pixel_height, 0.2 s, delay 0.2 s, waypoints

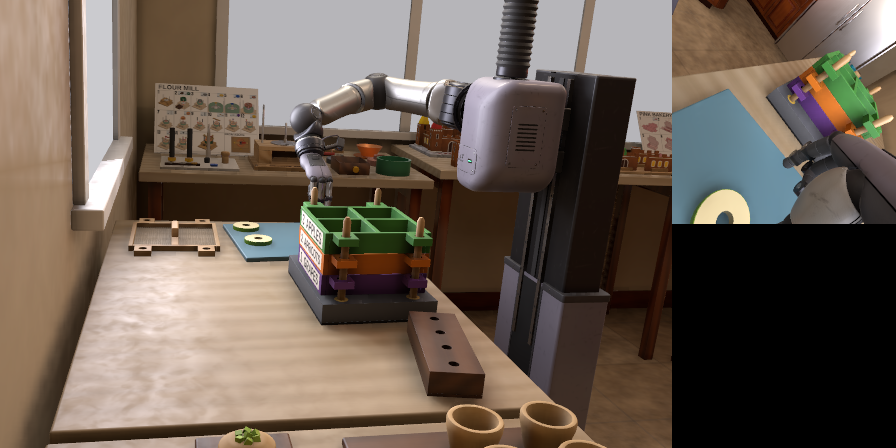R -9 342 1442, 0 100 -1, 33 -1 -94, 48, tips 13 -2 105, 12 81 105, 5 37 62, -8 34 55. Base. Camera 420, 2 25 97, 100 -7 0

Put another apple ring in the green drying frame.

R316211064501494501501t500500500i500500500m500500498r500500499 B500500500
